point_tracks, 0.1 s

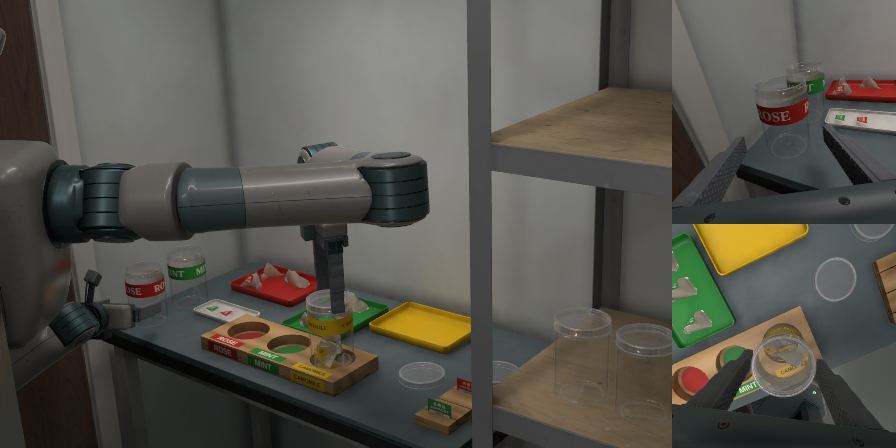R -10 137 1812, 6 95 32, 28 29 -92, 86. L -436 174 2056, 22 -6 97, 97 1 -22, 106. Base. Camera 871, -6 -95 -32
0: (325.4, 235.7, 1.774)
1: (321.8, 286.2, 1.860)
2: (337.6, 306.5, 1.763)
10: (104.2, 313.4, 1.939)
11: (157.7, 306.0, 2.042)
12: (102.5, 304.2, 2.070)
base: (0.000, 0.000, 0.000)

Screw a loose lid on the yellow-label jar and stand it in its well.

0: (325.2, 239.5, 1.776)
1: (323.1, 291.7, 1.853)
2: (335.7, 308.1, 1.775)
10: (104.3, 313.4, 1.939)
11: (157.8, 306.0, 2.042)
12: (102.6, 304.2, 2.070)
